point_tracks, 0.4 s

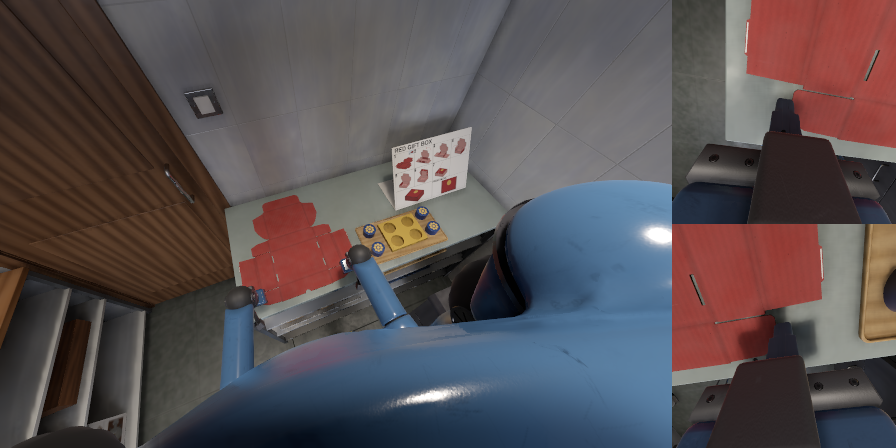R 58 181 932, -8 35 93, 93 -31 19, 0. L -299 296 858, -9 35 93, 93 -30 20, 0. Base. Camera 897, 0 -54 -84
0: (353.3, 261.0, 0.819)
1: (346.7, 267.3, 0.930)
2: (351.1, 265.6, 0.934)
10: (248.6, 299.2, 0.746)
11: (259.6, 299.4, 0.860)
12: (254.4, 301.3, 0.856)
base: (0.000, 0.000, 0.000)

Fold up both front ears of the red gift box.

0: (351.3, 258.7, 0.794)
1: (344.6, 265.4, 0.904)
2: (349.2, 263.8, 0.908)
10: (248.6, 295.7, 0.725)
11: (260.2, 296.2, 0.839)
12: (254.8, 298.2, 0.835)
